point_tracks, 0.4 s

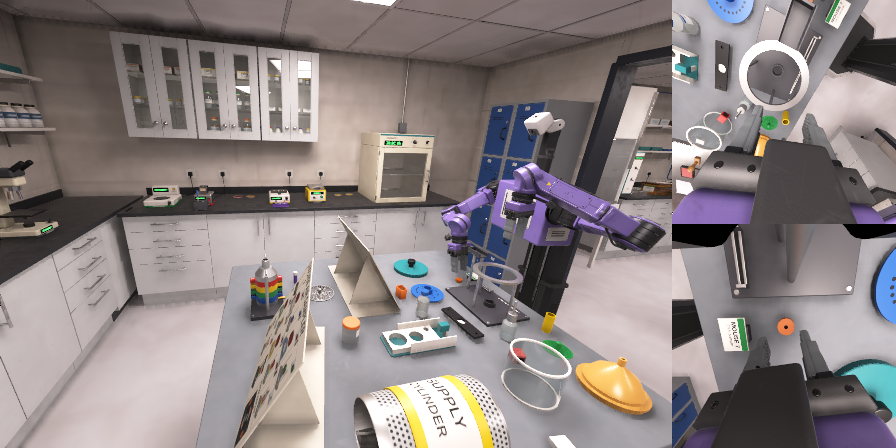R 567 206 1291, 5 99 13, -92 10 -38, 44. L 646 37 1018, -3 95 32, 89 -11 44, 58. Base. Camera 646, 4 -95 -32
0: (458.3, 242.2, 1.275)
1: (463.3, 266.6, 1.304)
2: (452.7, 268.8, 1.279)
10: (520.7, 201.2, 0.980)
11: (519.2, 232.0, 1.035)
12: (505.9, 234.7, 1.001)
base: (0.000, 0.000, 0.000)

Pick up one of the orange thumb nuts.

0: (458.8, 244.4, 1.272)
1: (463.1, 269.0, 1.298)
2: (453.9, 270.9, 1.277)
10: (520.7, 201.1, 0.980)
11: (519.1, 231.8, 1.035)
12: (505.9, 234.6, 1.001)
